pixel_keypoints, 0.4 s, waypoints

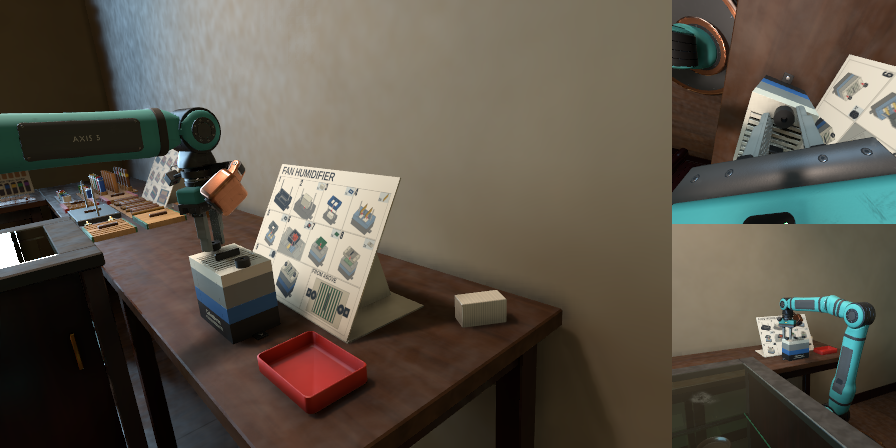R -251 37 897, 10 96 28, 29 -29 91, 35. Camera 407, -10 -96 -27

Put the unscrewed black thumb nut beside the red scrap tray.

R366439501364529522391522480
